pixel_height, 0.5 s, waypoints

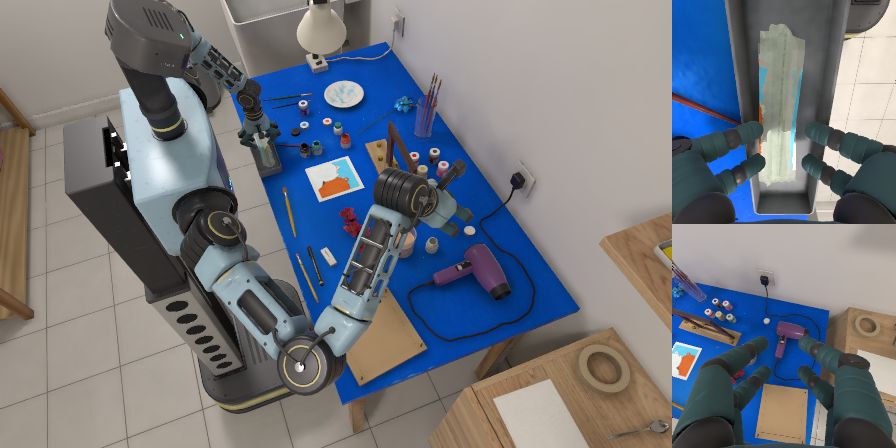R 191 744 528, 52 77 37, 57 1 -82, 31, tips 19 -24 132, 19 23 132, -19 23 132, -19 -23 132. L -314 1165 1134, 0 100 -1, -95 0 -32, 35, tips 19 26 110, 19 -26 110, -19 -26 110, -19 25 110. Base. Camera 1185, -4 83 56, 100 5 0

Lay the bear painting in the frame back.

R449210441500500500581t500458499i500543499m500543499r500457499 L261143021500500500501t500500500i500500500m500500500r500500500 B500500500
